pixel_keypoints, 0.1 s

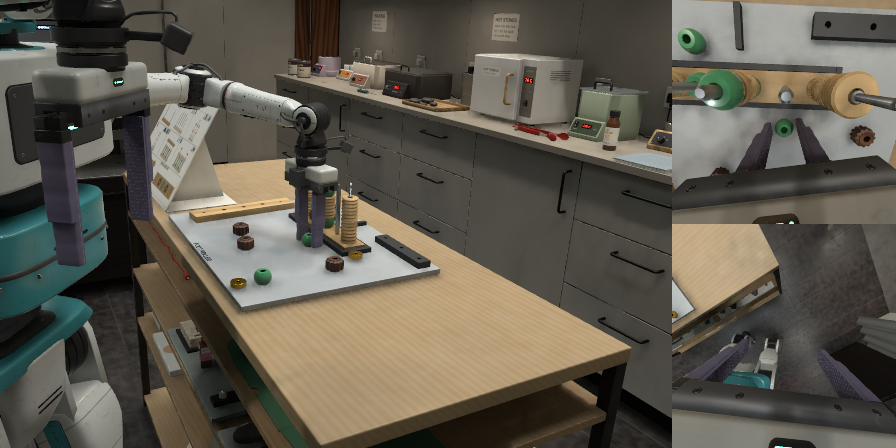R -237 5 643, -3 95 32, -18 31 -93, 128. L -58 30 1333, -3 95 32, 61 27 -74, 44. Base. Camera 493, 3 -95 -32

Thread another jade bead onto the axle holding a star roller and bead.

R263334500 L473440500476522511469517489 B500500500
